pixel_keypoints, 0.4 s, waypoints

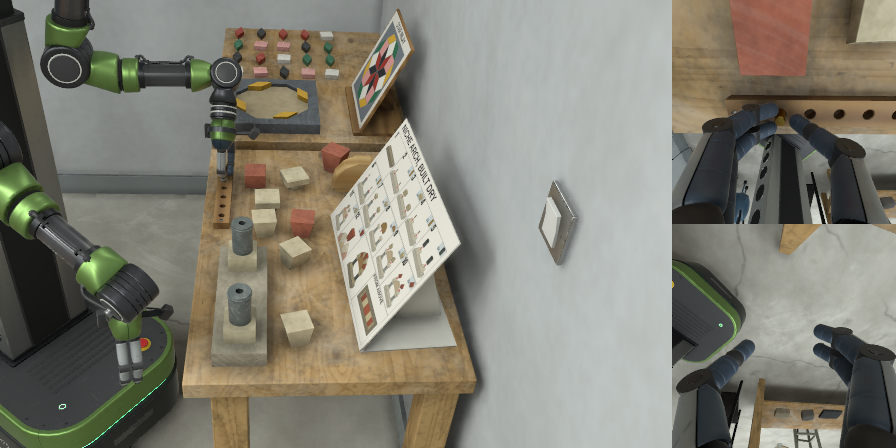R -391 259 1306, -13 83 55, 38 55 -74, 65, tips 0 -42 145, 12 40 146, -12 40 146. L -271 -124 1698, -7 78 62, -1 62 -78, 12, tips 0 15 144, 12 -15 146, -12 -15 146. Base. Camera 1772, 7 -78 -62

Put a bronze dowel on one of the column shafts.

R289632500288680501295730498t500500500i500500500m500500500 L387360501388428503389419499t500498502i500502501m500502501 B500500500
